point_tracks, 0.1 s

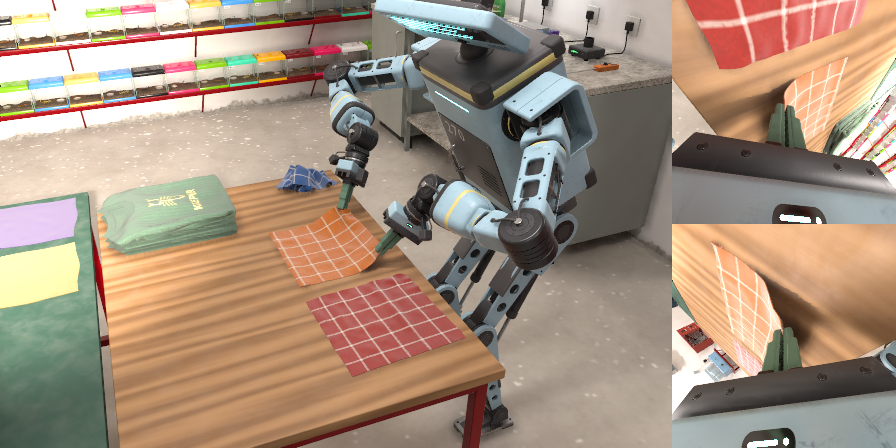R 19 -52 1790, -28 96 -10, 44 22 87, 3. L 116 63 1590, -60 67 43, -80 -51 -32, 2. Base. Camera 1693, -2 -86 -50
0: (353.2, 165.0, 1.802)
1: (339.9, 203.8, 1.781)
2: (343.3, 205.7, 1.800)
10: (411.5, 215.6, 1.538)
11: (377.2, 245.5, 1.586)
12: (383.9, 249.8, 1.593)
base: (0.000, 0.000, 0.000)

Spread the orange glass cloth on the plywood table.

0: (360.5, 168.8, 1.816)
1: (346.6, 207.0, 1.793)
2: (349.8, 209.0, 1.815)
10: (419.0, 219.3, 1.553)
11: (384.5, 248.6, 1.600)
12: (390.4, 252.7, 1.607)
